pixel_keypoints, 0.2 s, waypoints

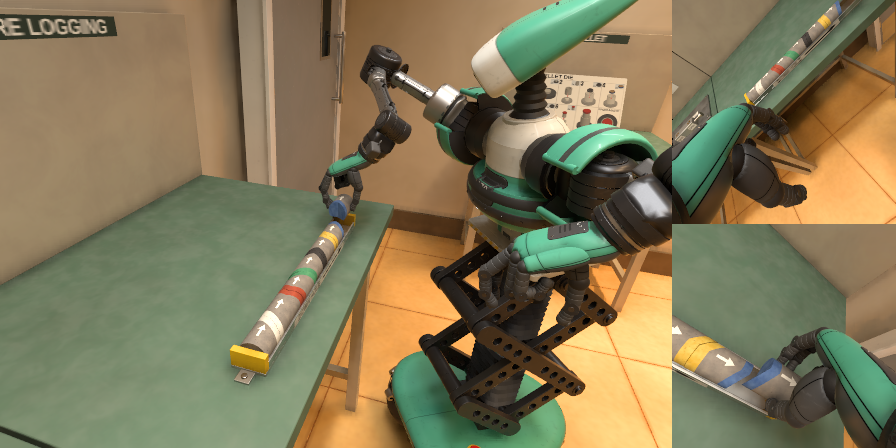R 12 -49 984, -4 89 45, -95 -17 25, 41, tips 15 18 124, 23 74 125, 6 74 125, -10 42 56, -22 42 51. L 245 103 518, -4 89 46, 89 23 -39, 68, tips 15 -5 125, 24 -88 126, 6 -89 125, -10 -40 66, -22 -39 59. Base. Camera 478, 4 -89 -45

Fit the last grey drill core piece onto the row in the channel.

R506397499513470501495466497t502529492i499484497m500485496r500500500l501499501 L716494500730636498652603502t500500500i500500500m500500500r500500500l500500500 B500500500
